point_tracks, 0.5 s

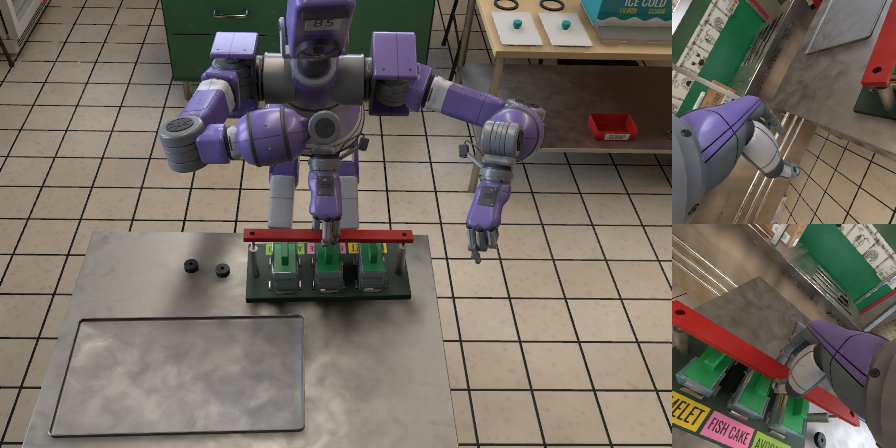R -15 20 1471, -7 70 71, 5 71 -70, 24, tips 15 26 124, 24 64 125, 6 65 125, -10 43 56. L 299 47 1430, 19 78 60, 47 -61 64, 35, tips 15 -12 125, 15 -81 125, 6 -43 74, -10 -40 66. Base. Camera 2019, 3 -71 -70
0: (331.6, 189.9, 1.387)
1: (327.3, 224.9, 1.487)
2: (328.1, 240.0, 1.456)
3: (0.015, 0.026, 0.124)
4: (0.024, 0.064, 0.125)
5: (0.006, 0.065, 0.125)
6: (-0.010, 0.043, 0.056)
10: (478.1, 198.6, 1.358)
11: (486.7, 237.7, 1.447)
12: (477.7, 254.5, 1.412)
13: (0.015, -0.012, 0.125)
14: (0.015, -0.081, 0.125)
15: (0.006, -0.043, 0.074)
16: (-0.010, -0.040, 0.066)
base: (0.000, 0.000, 0.000)

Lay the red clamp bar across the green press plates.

0: (331.3, 190.4, 1.392)
1: (327.2, 227.7, 1.487)
2: (327.8, 237.7, 1.467)
3: (0.015, 0.037, 0.121)
4: (0.023, 0.058, 0.124)
5: (0.006, 0.061, 0.124)
10: (478.1, 198.3, 1.358)
11: (486.7, 237.4, 1.447)
12: (477.6, 254.3, 1.411)
13: (0.015, -0.013, 0.125)
